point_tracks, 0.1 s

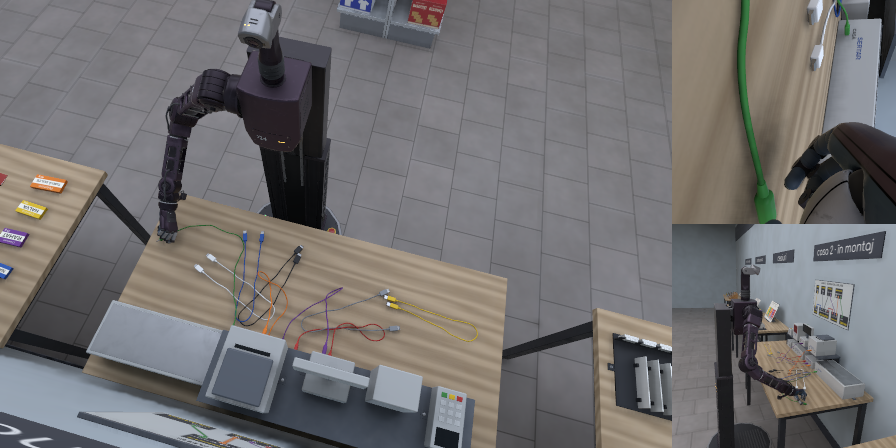R -643 50 1482, -63 65 42, 56 76 -32, 15, tips 14 20 91, 14 59 92, 5 37 62, -8 34 56, -18 32 50. Base. Camera 2210, 6 -43 -90
0: (176.9, 215.2, 1.431)
1: (159.9, 232.7, 1.487)
2: (163.9, 240.0, 1.476)
3: (0.014, 0.020, 0.091)
4: (0.014, 0.059, 0.092)
5: (0.005, 0.037, 0.062)
6: (-0.008, 0.034, 0.056)
7: (-0.018, 0.032, 0.050)
base: (0.000, 0.000, 0.000)

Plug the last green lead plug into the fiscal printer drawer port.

0: (177.9, 216.2, 1.441)
1: (161.0, 233.8, 1.497)
2: (165.0, 241.0, 1.486)
5: (0.005, 0.037, 0.063)
6: (-0.008, 0.033, 0.056)
